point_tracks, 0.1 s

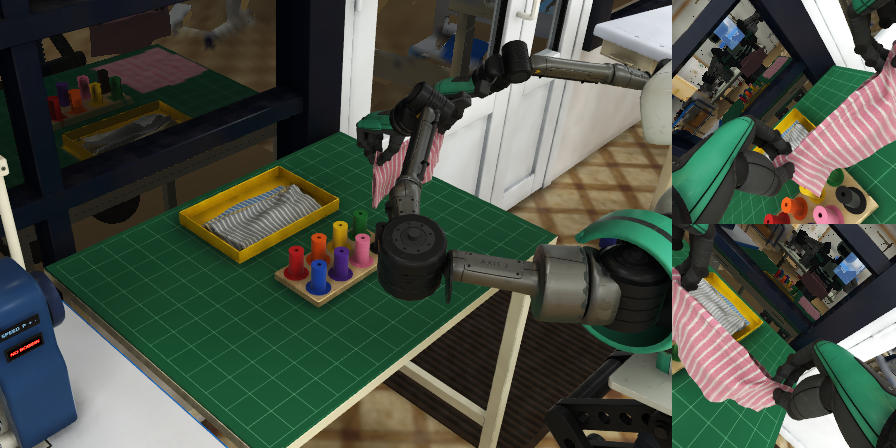R 217 -203 1609, -16 74 65, -83 -46 32, 1, tips 16 41 123, 24 57 125, 6 57 125, -10 43 56, -22 42 51. L 82 -125 1485, -16 74 65, 55 61 -57, 0, tips 17 -43 122, 24 -57 125, 6 -53 123, -11 -43 56, -22 -42 51. Base. Camera 1764, 4 -82 -57
0: (453.4, 76.2, 1.531)
1: (443.1, 128.1, 1.606)
2: (434.3, 123.9, 1.613)
3: (0.016, 0.041, 0.123)
4: (0.024, 0.057, 0.125)
5: (0.006, 0.057, 0.125)
6: (-0.010, 0.043, 0.056)
7: (-0.022, 0.042, 0.051)
10: (390.3, 105.9, 1.407)
11: (380.6, 161.2, 1.480)
12: (374.6, 155.3, 1.491)
13: (0.017, -0.043, 0.122)
14: (0.024, -0.057, 0.125)
15: (0.006, -0.053, 0.123)
16: (-0.011, -0.043, 0.056)
17: (-0.022, -0.042, 0.051)
base: (0.000, 0.000, 0.000)

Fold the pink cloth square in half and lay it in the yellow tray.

0: (451.6, 77.1, 1.533)
1: (441.5, 128.8, 1.608)
2: (433.1, 124.8, 1.615)
3: (0.017, 0.058, 0.116)
4: (0.022, 0.046, 0.121)
5: (0.005, 0.048, 0.120)
7: (-0.021, 0.042, 0.051)
10: (387.7, 107.2, 1.408)
11: (378.3, 162.5, 1.480)
12: (372.3, 156.6, 1.492)
13: (0.017, -0.057, 0.116)
14: (0.022, -0.047, 0.121)
15: (0.005, -0.047, 0.120)
16: (-0.011, -0.044, 0.056)
base: (0.016, 0.019, 0.002)
